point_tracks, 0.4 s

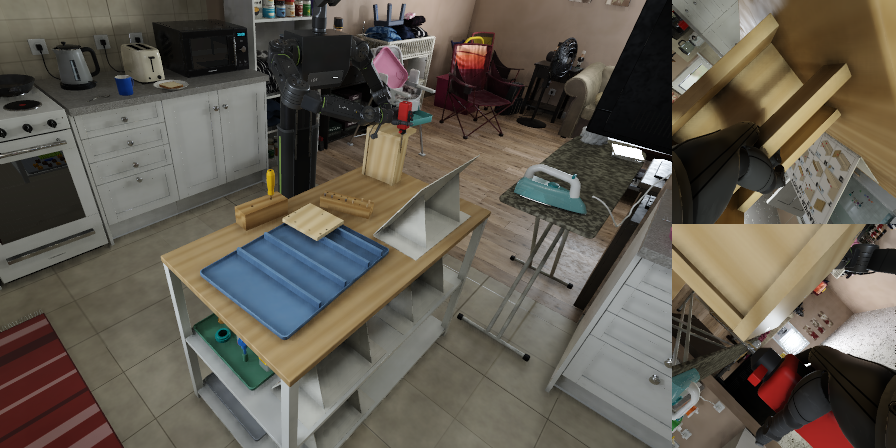R 313 -424 1592, 95 24 -20, 29 -44 85, 30, tips 12 -1 106, 22 45 100, 4 38 100, -12 39 99, -24 48 90. L 310 -326 1790, 64 52 -57, 77 -42 48, 0, tips 4 -44 96, 17 -36 55, 4 -34 55, -7 -31 53, -22 -79 90. Base. Camera 1646, 7 -82 -57
0: (382.2, 115.7, 1.616)
1: (409.6, 122.2, 1.570)
2: (411.1, 119.5, 1.613)
3: (0.012, -0.001, 0.106)
4: (0.022, 0.045, 0.100)
5: (0.004, 0.038, 0.100)
6: (-0.012, 0.039, 0.099)
7: (-0.024, 0.048, 0.090)
10: (383.3, 143.0, 1.859)
11: (403.0, 152.5, 1.795)
12: (400.0, 154.0, 1.786)
13: (0.004, -0.044, 0.096)
14: (0.017, -0.036, 0.055)
15: (0.004, -0.034, 0.055)
16: (-0.007, -0.031, 0.053)
17: (-0.022, -0.079, 0.090)
base: (0.000, 0.000, 0.000)

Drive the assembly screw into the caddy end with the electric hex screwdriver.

0: (381.5, 114.8, 1.615)
1: (409.0, 121.7, 1.578)
2: (410.0, 119.8, 1.608)
3: (0.010, 0.023, 0.108)
4: (0.016, 0.032, 0.093)
5: (0.005, 0.031, 0.095)
6: (-0.009, 0.032, 0.093)
7: (-0.020, 0.042, 0.087)
10: (383.1, 143.3, 1.856)
11: (403.8, 152.6, 1.798)
12: (401.1, 154.1, 1.788)
13: (0.004, -0.049, 0.094)
14: (0.020, -0.035, 0.048)
15: (0.005, -0.033, 0.050)
16: (-0.013, -0.032, 0.044)
17: (-0.021, -0.081, 0.090)
